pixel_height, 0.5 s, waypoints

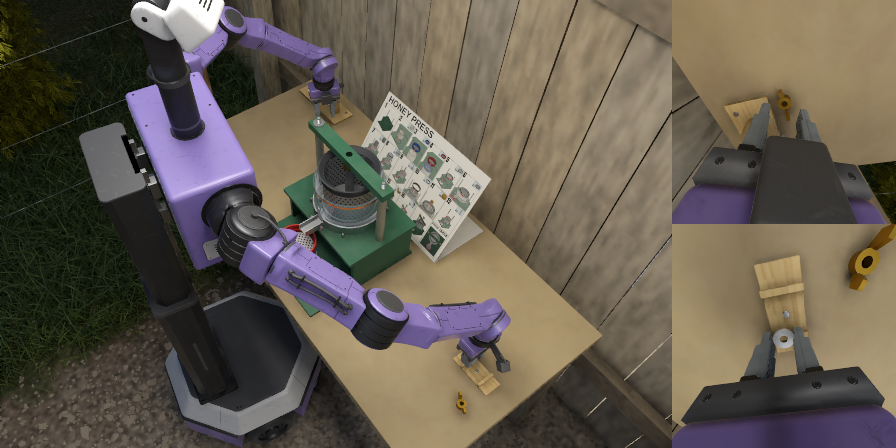R 324 1368 590, 0 100 0, -82 0 -58, 29. L -54 1334 1444, 0 100 0, -98 0 -20, 40. Base. Camera 1394, -1 80 59, 100 1 0

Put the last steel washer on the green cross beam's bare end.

R467342064500500500471 L324112060 B500500500
